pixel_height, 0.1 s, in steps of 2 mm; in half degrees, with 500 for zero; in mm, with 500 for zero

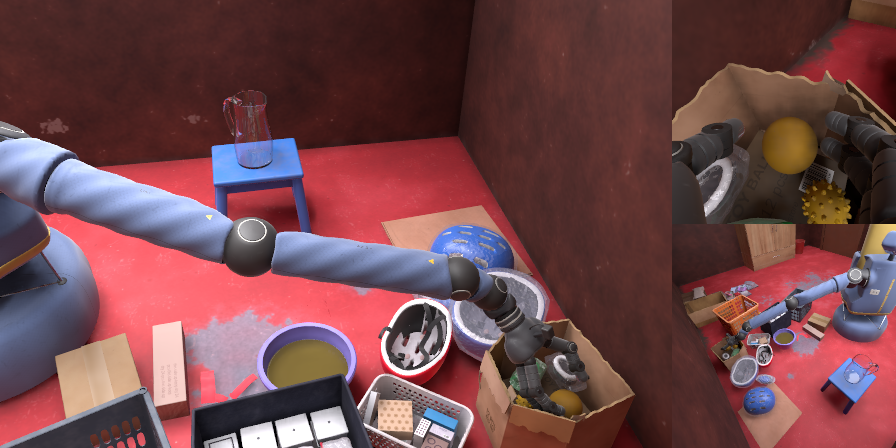R 478 1107 830, 61 61 -50, -71 15 -69, 84, tips 0 -54 177, 15 52 178, -15 52 178. Camera 1293, -1 62 79, 100 1 0

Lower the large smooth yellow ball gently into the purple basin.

R566395084500500500501t500499500i500500500m500500500
